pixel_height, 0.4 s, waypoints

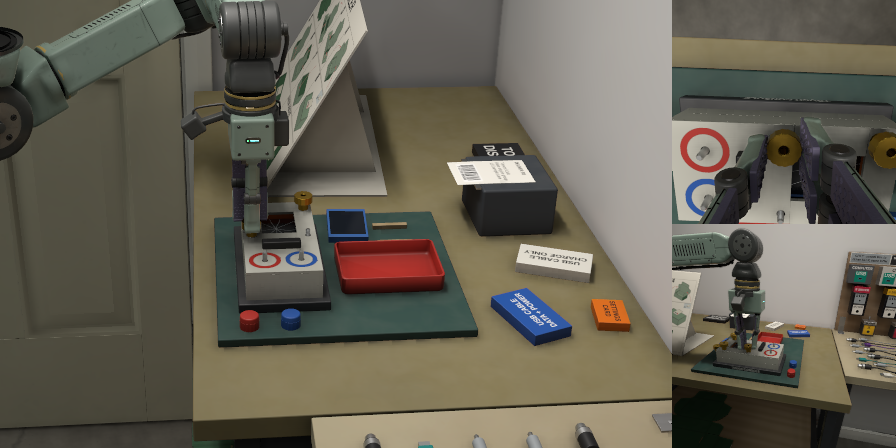R -94 667 1287, 0 100 0, -14 0 99, 22. Camera 767, 1 47 88, 100 -2 0

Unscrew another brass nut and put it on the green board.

R250211101501386500478
